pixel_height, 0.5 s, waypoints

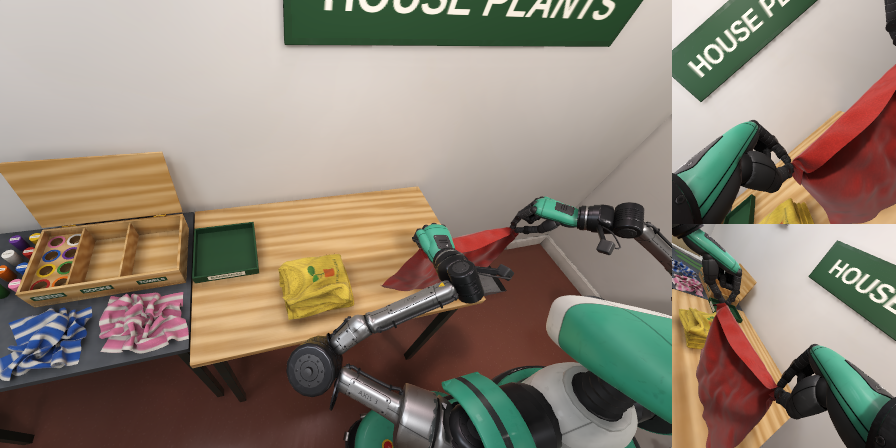R 556 598 529, -29 93 21, -77 -36 53, 0, tips 16 40 122, 17 54 123, 7 45 63, -10 43 56, -22 41 51. L 295 616 461, -3 91 42, 6 42 -91, 0, tips 16 -41 123, 17 -55 124, 7 -45 63, -11 -43 56, -22 -42 51. Base. Camera 971, 8 76 64, 99 -10 0

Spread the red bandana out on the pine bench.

R515234348495499493500t500508497i501492497m500499500r500500500l501499501 L426252331491500499500t501491497i502510496m500500501r500500500l500500500
